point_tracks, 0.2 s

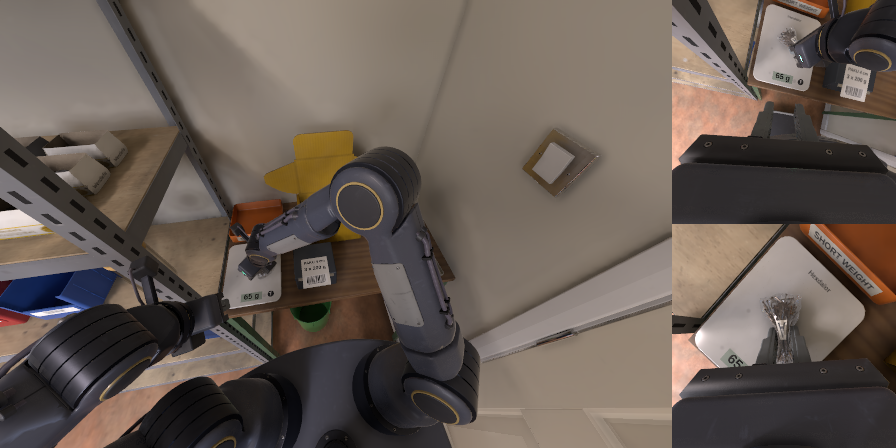R -242 130 686, -37 39 84, 53 -65 54, 17. L -237 165 438, -3 18 98, 95 -30 9, 28. Base. Head -11 50. Camera 1525, 0 -64 -77
0: (259.6, 254.6, 0.586)
1: (251.6, 270.0, 0.676)
2: (260.4, 260.8, 0.696)
10: (172.0, 323.2, 0.320)
11: (225.9, 303.2, 0.440)
12: (201.6, 311.4, 0.436)
base: (0.000, 0.000, 0.000)
head: (-0.193, 0.880)

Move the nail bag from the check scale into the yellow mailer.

0: (260.1, 246.0, 0.569)
1: (252.2, 262.3, 0.661)
2: (260.5, 254.0, 0.680)
10: (172.1, 323.3, 0.320)
11: (225.9, 303.2, 0.440)
12: (201.5, 311.4, 0.436)
